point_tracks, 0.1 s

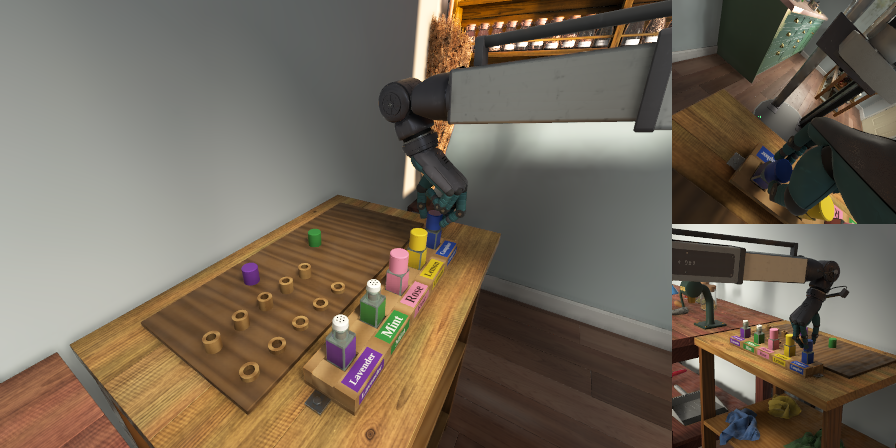R 200 -16 614, -10 85 52, 83 36 -42, 26, tips 14 25 122, 24 65 123, 6 66 123, -8 28 64, -17 31 56. Camera 367, -2 -89 -46
0: (452.9, 157.7, 0.551)
1: (424.0, 211.2, 0.624)
2: (446.1, 219.2, 0.604)
3: (0.014, 0.025, 0.122)
4: (0.024, 0.065, 0.123)
5: (0.006, 0.066, 0.123)
6: (-0.008, 0.028, 0.064)
7: (-0.017, 0.031, 0.056)

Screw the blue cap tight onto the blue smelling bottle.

0: (452.6, 157.6, 0.551)
1: (423.4, 211.2, 0.623)
2: (446.1, 219.2, 0.604)
3: (0.014, 0.024, 0.122)
4: (0.024, 0.066, 0.123)
5: (0.006, 0.067, 0.123)
6: (-0.008, 0.029, 0.064)
7: (-0.016, 0.031, 0.056)
